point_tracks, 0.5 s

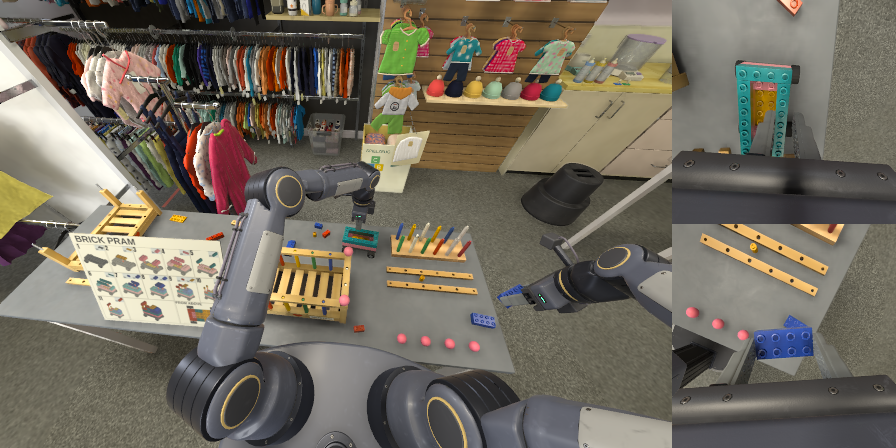R 432 168 549, -9 42 90, 92 -32 24, 63. L 85 -1 853, 0 62 78, 22 -76 61, 19. Base. Camera 769, 0 -63 -78
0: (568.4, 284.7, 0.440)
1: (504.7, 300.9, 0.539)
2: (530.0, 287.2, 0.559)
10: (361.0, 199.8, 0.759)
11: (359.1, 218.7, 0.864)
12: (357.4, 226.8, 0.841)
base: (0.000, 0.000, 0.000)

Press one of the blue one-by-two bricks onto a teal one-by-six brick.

0: (568.0, 284.6, 0.441)
1: (506.3, 299.8, 0.540)
2: (528.0, 288.1, 0.557)
10: (327.6, 193.3, 0.799)
11: (330.4, 211.5, 0.907)
12: (326.5, 220.5, 0.878)
